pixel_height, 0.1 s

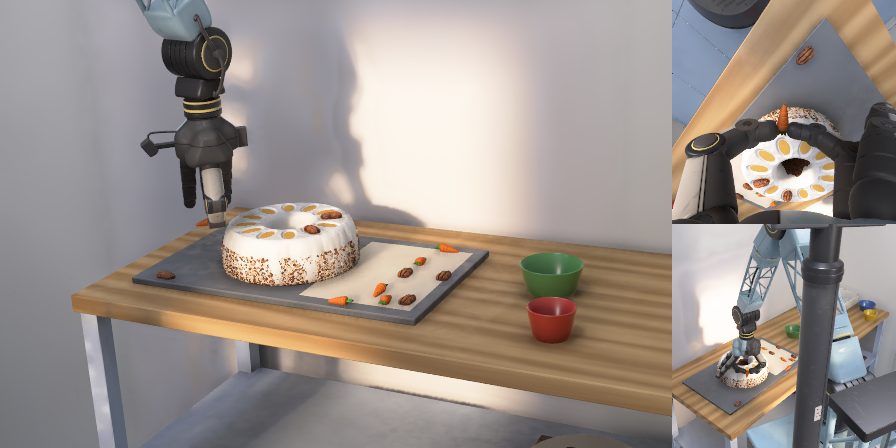R -231 559 1724, 0 100 1, -21 -1 98, 9, tips 0 -19 158, 30 115 165, 0 13 160, -30 112 167. Base. Camera 669, -2 32 95, 100 6 0

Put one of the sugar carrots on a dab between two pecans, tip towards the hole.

R242211121500518501491t500502499i500501499m500497499r500498501 B500500500
